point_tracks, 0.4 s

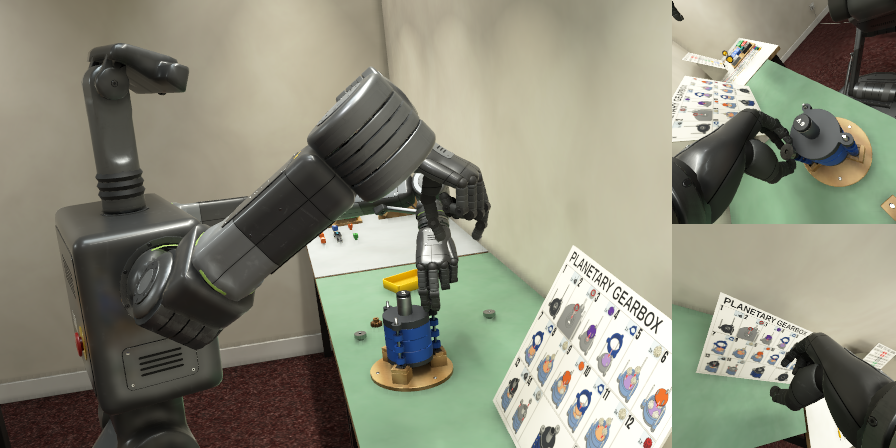R 173 10 1000, 12 96 25, 94 -3 -35, 21, tips 15 22 124, 15 72 126, 6 44 74, -10 40 66, -22 39 59. L 181 145 1340, 12 96 24, 15 -26 96, 22, tips 14 -27 125, 24 -64 126, 6 -64 126, -10 -42 56, -22 -42 51. Base. Camera 628, -12 -96 -24
0: (450.1, 146.1, 0.970)
1: (442.8, 230.5, 1.007)
2: (472.0, 229.7, 0.993)
3: (0.015, 0.022, 0.124)
4: (0.015, 0.072, 0.126)
5: (0.006, 0.044, 0.074)
6: (-0.010, 0.040, 0.066)
7: (-0.022, 0.039, 0.059)
10: (424.5, 238.8, 1.311)
11: (430.6, 295.5, 1.360)
12: (430.3, 303.5, 1.320)
13: (0.014, -0.027, 0.125)
14: (0.024, -0.064, 0.126)
15: (0.006, -0.064, 0.126)
16: (-0.010, -0.042, 0.056)
17: (-0.022, -0.042, 0.051)
base: (0.000, 0.000, 0.000)

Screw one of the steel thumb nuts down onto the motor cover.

0: (450.1, 146.2, 0.971)
1: (442.8, 230.6, 1.007)
2: (472.0, 229.7, 0.993)
3: (0.015, 0.021, 0.124)
4: (0.015, 0.071, 0.126)
7: (-0.021, 0.039, 0.059)
10: (424.1, 233.6, 1.309)
11: (430.3, 289.6, 1.364)
12: (429.8, 299.7, 1.312)
13: (0.014, -0.023, 0.125)
14: (0.024, -0.071, 0.126)
15: (0.006, -0.072, 0.126)
16: (-0.010, -0.040, 0.061)
17: (-0.022, -0.041, 0.055)
